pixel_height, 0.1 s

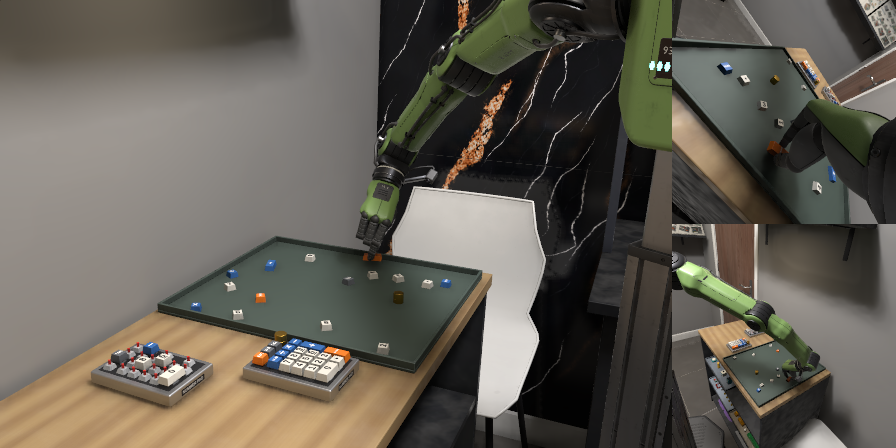R 77 465 1267, -24 97 2, -22 -3 -98, 3, tips 15 34 124, 16 60 125, 7 44 67, -10 41 60. Base. Camera 500, 0 31 95, 100 -1 0

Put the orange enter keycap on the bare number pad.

R362244051498498498497t500505498i501495498m500500500r500500500 B500500500
